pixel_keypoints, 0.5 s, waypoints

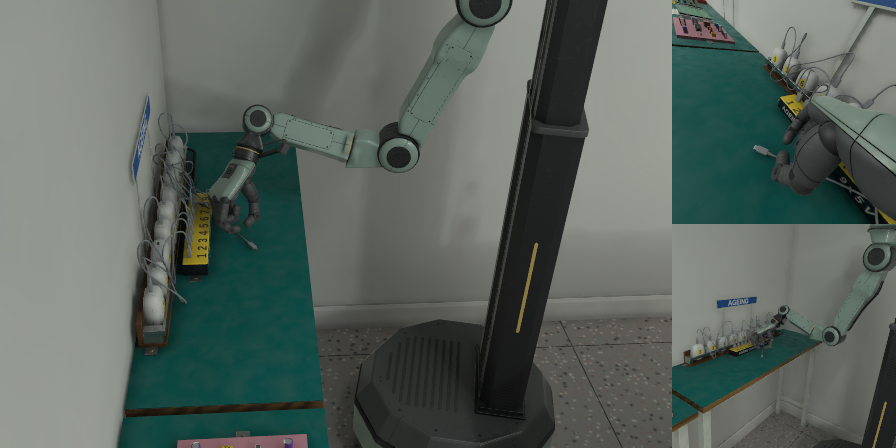R -221 15 1901, 18 92 34, -72 36 -60, 5, tips 22 39 129, 24 73 130, 8 52 89, -13 48 79. Base. Camera 1114, 4 -83 -56

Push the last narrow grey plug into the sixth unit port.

R394439501411507500402513500t500499501i500500500m500500500r500500499 B500500500
